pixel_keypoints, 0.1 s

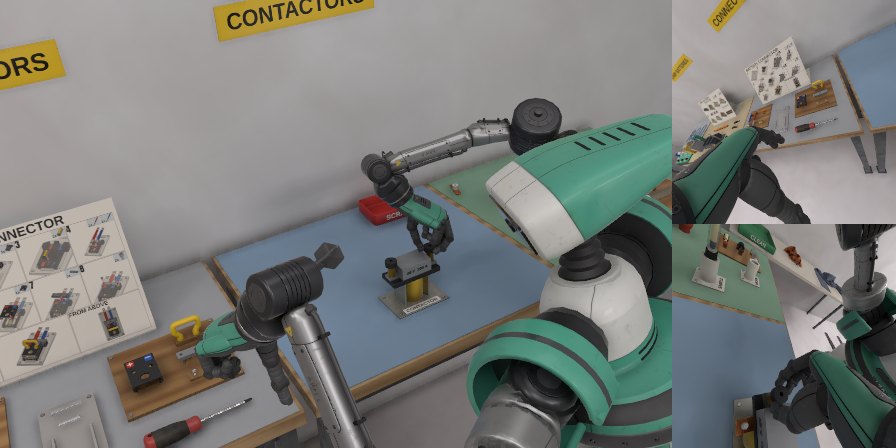R 200 48 1409, 8 85 51, 99 0 -15, 18, tips 16 30 124, 24 64 125, 6 62 124, -10 42 56, -22 41 51. L -111 200 850, 9 85 51, 81 24 -54, 96, tips 15 12 123, 23 -106 124, 6 -106 125, -10 -40 66, -21 -39 60. Base. Camera 896, -9 -85 -51

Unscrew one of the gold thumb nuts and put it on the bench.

R591460501587535496596530505t500517494i498490497m500496498r500501499l500500500 L398620500t500500500i500500500r500500501l501500500 B500500500
